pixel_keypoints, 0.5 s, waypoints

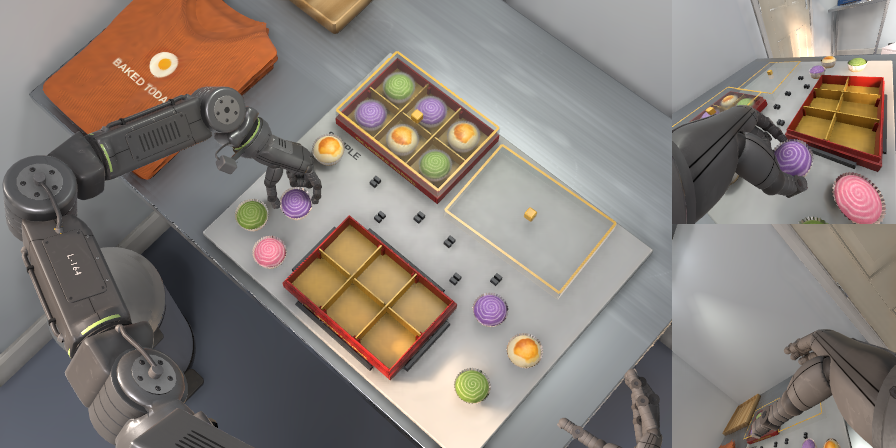R 310 209 1198, -55 -74 39, 83 -54 13, 81, tips 13 -10 103, 18 89 104, 3 90 105, -11 90 102, -24 88 86. L -61 -38 1594, 10 76 64, -99 12 0, 32, tips 12 -7 105, 13 -67 106, 5 -37 56, -9 -35 50, -18 -34 45. Camera 2333, -5 -40 -92

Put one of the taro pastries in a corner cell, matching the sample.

R829876500 L473464475467558476491555475t500495500i500505500m500500500r501500501l500500500
